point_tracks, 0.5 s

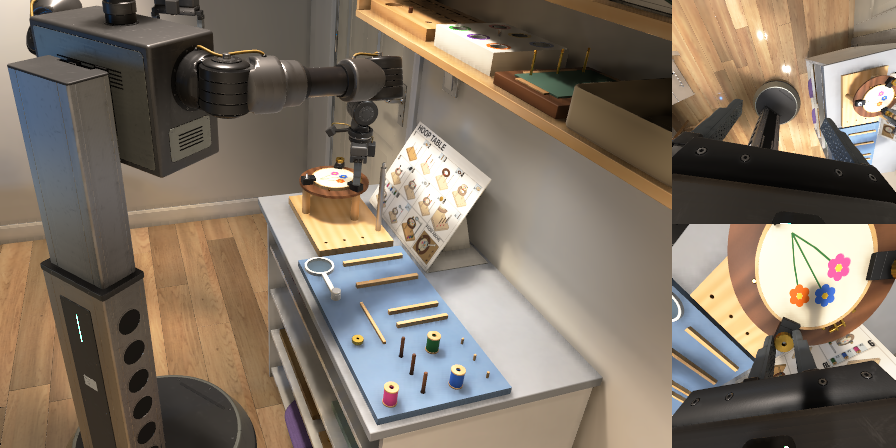R 60 -131 1770, -5 86 50, 6 -50 86, 25. L -432 -508 1699, -4 86 50, 99 11 -9, 110. Base. Camera 930, 5 -86 -50
0: (358.9, 138.8, 1.709)
1: (355.6, 181.0, 1.750)
2: (356.1, 174.2, 1.789)
10: (175.2, -6.2, 1.639)
11: (201.7, 41.2, 1.693)
12: (156.3, 37.6, 1.705)
base: (0.000, 0.000, 0.000)

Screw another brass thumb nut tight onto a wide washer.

0: (359.1, 139.0, 1.709)
1: (353.1, 178.2, 1.766)
2: (359.4, 177.3, 1.773)
10: (175.5, -6.1, 1.639)
11: (201.9, 41.4, 1.693)
12: (156.5, 37.7, 1.705)
